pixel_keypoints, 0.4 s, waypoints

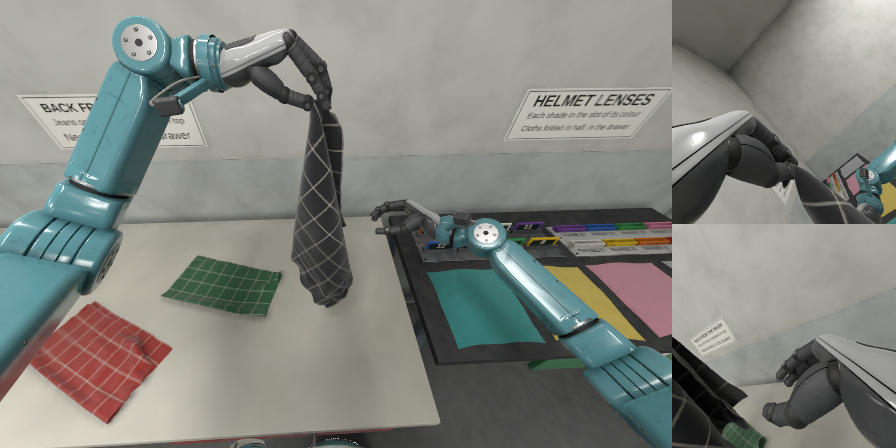R 104 -3 567, -95 27 16, -9 -73 68, 35, tips 15 22 124, 21 72 125, 4 73 125. L -22 -177 342, 74 47 48, -67 57 48, 0, tips 14 -43 124, 21 -51 125, 6 -51 126. Base. Head 0 42. Camera 1500, 0 -74 -67

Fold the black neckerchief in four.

R580464498533497497529476486t500500500i500498500m500498500 L409215500480328500489311500t505472486i499518491m499510495 E500501
